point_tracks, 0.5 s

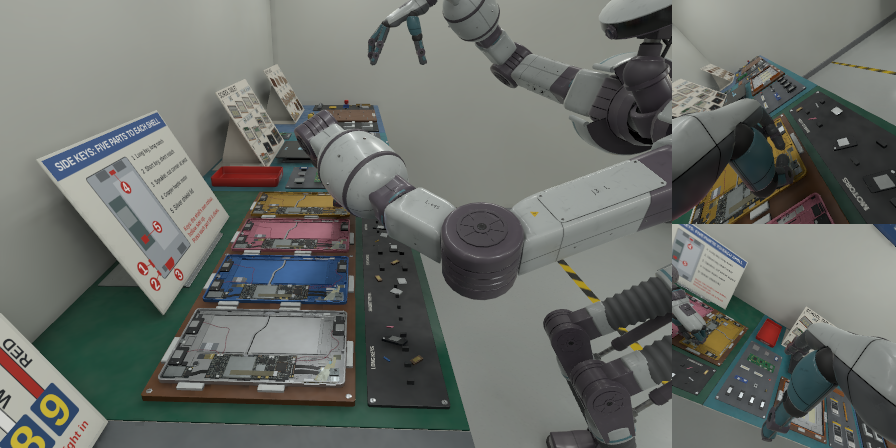R 182 -485 1291, 1 91 41, -100 -3 9, 119, tips 21 -14 152, 30 130 154, 6 130 155. L 13 -58 1152, 6 87 50, -14 50 -85, 0, tips 24 -43 134, 27 -73 135, 9 -54 92. Base. Camera 444, -1 -91 -41
0: (399.3, 12.6, 1.242)
1: (421.1, 57.8, 1.285)
2: (373.3, 57.9, 1.298)
3: (0.021, -0.014, 0.152)
4: (0.030, 0.130, 0.154)
5: (0.006, 0.130, 0.155)
10: (337.7, 158.0, 1.092)
11: (339.6, 202.8, 1.143)
12: (340.6, 199.2, 1.161)
13: (0.024, -0.043, 0.134)
14: (0.027, -0.073, 0.135)
15: (0.009, -0.054, 0.092)
base: (0.000, 0.000, 0.000)

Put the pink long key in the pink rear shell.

0: (399.1, 12.7, 1.243)
1: (420.9, 58.0, 1.285)
2: (373.2, 58.0, 1.298)
10: (356.1, 153.5, 1.136)
11: (356.1, 197.2, 1.184)
12: (359.5, 194.4, 1.199)
15: (0.009, -0.054, 0.093)
